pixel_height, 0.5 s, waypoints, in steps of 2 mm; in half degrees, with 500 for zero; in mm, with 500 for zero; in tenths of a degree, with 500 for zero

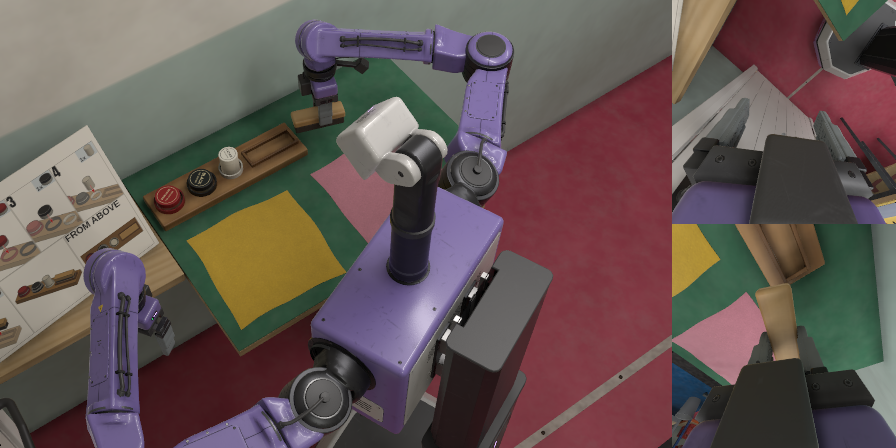R -58 1424 1274, 1 100 0, -28 0 96, 37. L -370 1364 700, 0 100 0, 93 0 -36, 94. Base. Camera 2368, -2 82 57, 100 2 0

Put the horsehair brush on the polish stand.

R287112466501463500490 L141335502500500499500 B500500501
